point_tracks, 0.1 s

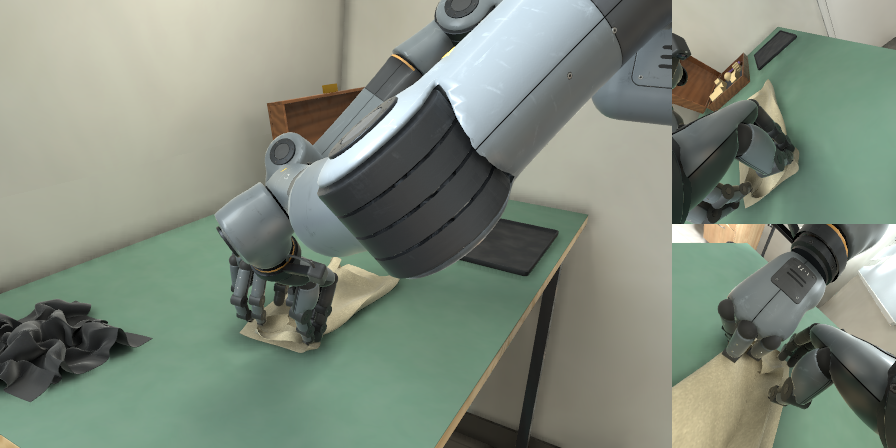R -101 121 858, -2 93 36, -47 31 -82, 42, tips 17 18 124, 26 76 124, 6 76 125, -13 40 66. L -32 152 817, -1 93 36, -51 30 -81, 0, tips 16 -36 122, 23 -46 123, 6 -50 123, -13 -42 59. Base. Camera 1224, 4 -94 -34
0: (264.3, 229.2, 0.815)
1: (278.3, 295.6, 0.884)
2: (254.3, 313.5, 0.832)
3: (0.017, 0.018, 0.124)
4: (0.026, 0.076, 0.124)
5: (0.006, 0.076, 0.125)
6: (-0.013, 0.040, 0.066)
10: (312.4, 253.3, 0.774)
11: (308.5, 334.0, 0.809)
12: (316.1, 327.6, 0.825)
13: (0.016, -0.036, 0.122)
14: (0.023, -0.046, 0.123)
15: (0.006, -0.050, 0.123)
16: (-0.013, -0.042, 0.059)
base: (0.000, 0.000, 0.000)

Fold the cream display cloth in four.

0: (263.8, 225.0, 0.812)
1: (277.9, 291.9, 0.881)
2: (253.6, 309.7, 0.829)
4: (0.026, 0.076, 0.125)
6: (-0.013, 0.040, 0.067)
10: (312.1, 252.2, 0.774)
11: (300.6, 339.4, 0.794)
12: (323.0, 320.5, 0.841)
13: (0.017, -0.018, 0.124)
14: (0.027, -0.074, 0.125)
15: (0.006, -0.076, 0.125)
16: (-0.013, -0.041, 0.066)
